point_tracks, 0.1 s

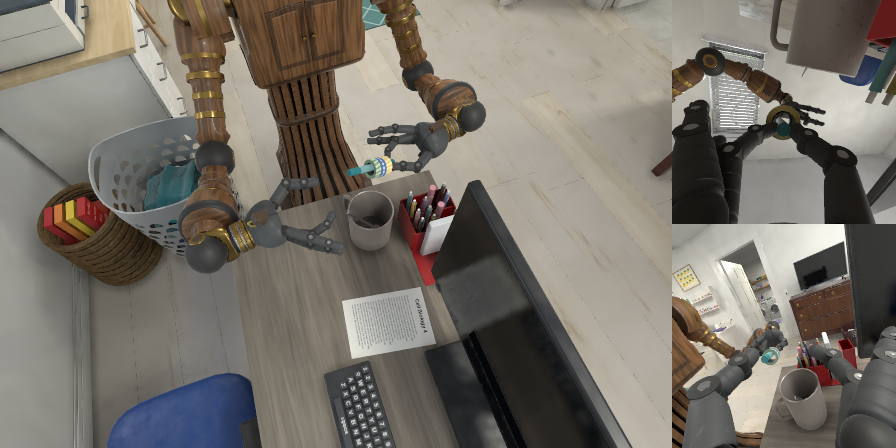R -31 -46 734, 89 -43 14, 45 87 -20, 57, tips 0 -38 145, 23 102 129, 0 37 147, -23 102 129. L 134 -148 893, -84 51 -18, 54 78 -33, 8, tips 0 13 144, 23 -87 141, 0 -13 146, -23 -78 145. Camera 928, -7 -47 -88
0: (261.9, 225.8, 0.717)
1: (310.1, 182.2, 0.742)
2: (327.8, 216.5, 0.726)
3: (0.000, -0.038, 0.145)
4: (0.023, 0.102, 0.129)
5: (0.000, 0.037, 0.147)
6: (-0.023, 0.102, 0.129)
10: (432.3, 136.4, 0.915)
11: (395.5, 164.6, 0.889)
12: (388.4, 155.9, 0.898)
13: (0.000, 0.013, 0.144)
14: (0.023, -0.087, 0.141)
15: (0.000, -0.013, 0.146)
16: (-0.023, -0.078, 0.145)

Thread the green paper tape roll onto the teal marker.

0: (262.2, 225.7, 0.717)
1: (310.4, 182.1, 0.741)
2: (328.1, 216.6, 0.726)
3: (0.000, -0.039, 0.145)
10: (443.0, 131.2, 0.940)
11: (404.6, 158.0, 0.926)
12: (400.0, 152.1, 0.933)
13: (0.000, -0.007, 0.135)
14: (0.023, -0.088, 0.141)
15: (0.000, 0.024, 0.122)
16: (-0.023, -0.079, 0.145)
